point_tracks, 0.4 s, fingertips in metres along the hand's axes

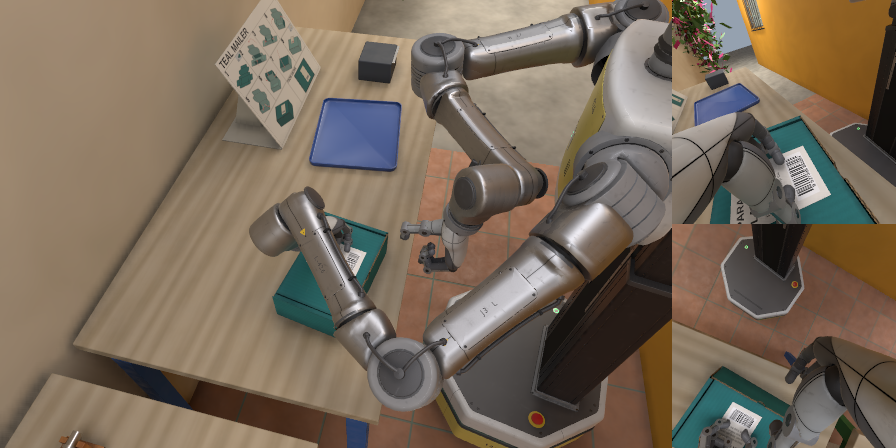R 148 46 920, -70 14 70, 55 73 41, 32, tips 14 17 125, 16 85 126, 7 47 80, -11 43 71. L 16 76 1057, 34 69 64, -41 72 -55, 16, tips 16 -27 121, 18 -74 123, 7 -47 80, -11 -44 71. Base. Camera 957, -3 -62 -78
0: (467.5, 239.6, 0.836)
1: (405.1, 237.2, 0.909)
2: (418.3, 256.4, 0.930)
3 thumb: (0.014, 0.017, 0.125)
4 index: (0.016, 0.085, 0.126)
5 middle: (0.007, 0.047, 0.080)
6 ring: (-0.011, 0.043, 0.071)
10: (323.1, 220.1, 0.980)
11: (339.0, 263.8, 1.047)
12: (345.7, 251.2, 1.067)
13 thumb: (0.016, -0.027, 0.121)
14 index: (0.018, -0.074, 0.123)
15 middle: (0.007, -0.047, 0.080)
16 ring: (-0.011, -0.044, 0.071)
base: (0.000, 0.000, 0.000)

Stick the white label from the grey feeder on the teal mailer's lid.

0: (466.8, 239.8, 0.836)
1: (403.6, 236.1, 0.908)
2: (418.7, 258.0, 0.932)
3 thumb: (0.013, 0.012, 0.129)
4 index: (0.016, 0.089, 0.130)
10: (333.6, 221.4, 0.967)
11: (349.1, 265.4, 1.034)
12: (355.6, 252.8, 1.054)
13 thumb: (0.016, -0.028, 0.122)
14 index: (0.017, -0.075, 0.123)
15 middle: (0.007, -0.047, 0.081)
